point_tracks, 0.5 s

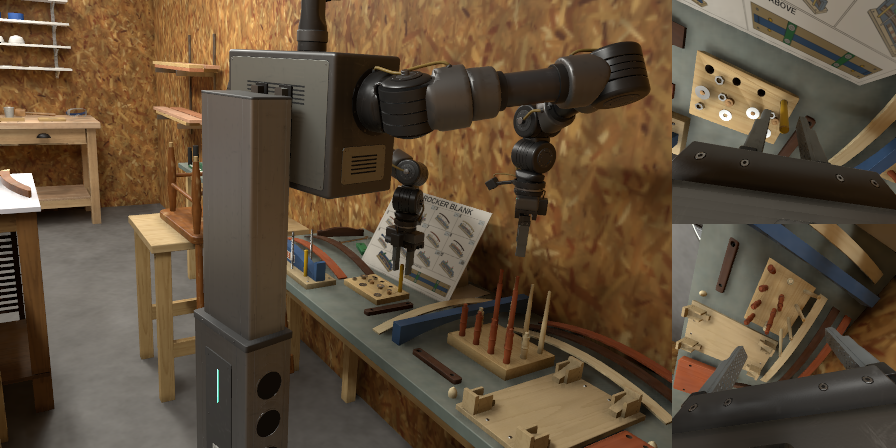R 433 47 1344, -5 96 27, 30 -24 92, 110. L 196 132 1701, -5 96 26, 69 23 -68, 36. Base. Camera 667, 5 -96 -27
0: (527.0, 193.0, 1.312)
1: (519.8, 250.9, 1.284)
2: (520.1, 235.7, 1.404)
10: (404.3, 228.6, 1.669)
11: (408.4, 270.1, 1.682)
12: (393.7, 264.8, 1.720)
base: (0.000, 0.000, 0.000)

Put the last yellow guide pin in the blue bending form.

10: (404.3, 227.1, 1.668)
11: (403.6, 267.0, 1.693)
12: (398.3, 265.1, 1.707)
